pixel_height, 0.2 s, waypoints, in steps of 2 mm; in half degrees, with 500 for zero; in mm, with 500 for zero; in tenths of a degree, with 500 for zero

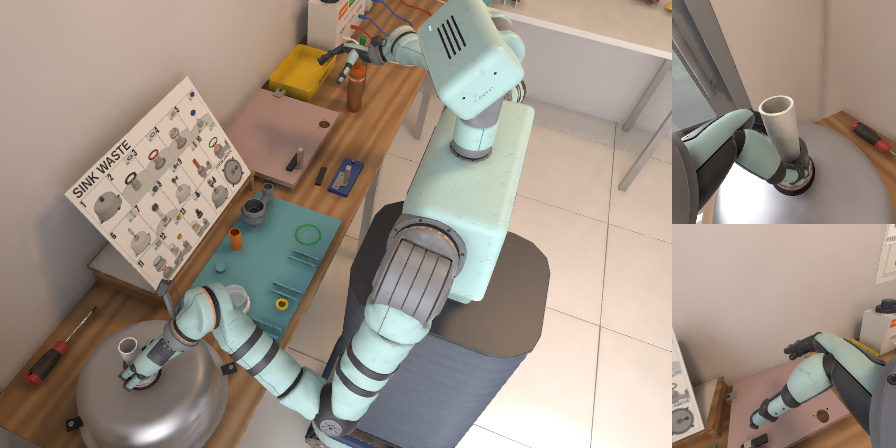R 35 782 1154, -72 57 -39, -48 0 88, 81, tips 13 -10 103, 18 89 104, 3 90 105. L -309 920 402, -52 82 24, 42 0 91, 43, tips 16 -12 105, 20 -67 105, 4 -68 105. Base. Camera 1839, 5 77 63, 100 -6 0

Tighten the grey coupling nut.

R330069529499500501500t500500500i500500500 L137363460501515500486t496479495i499509499m501510498 B500500500
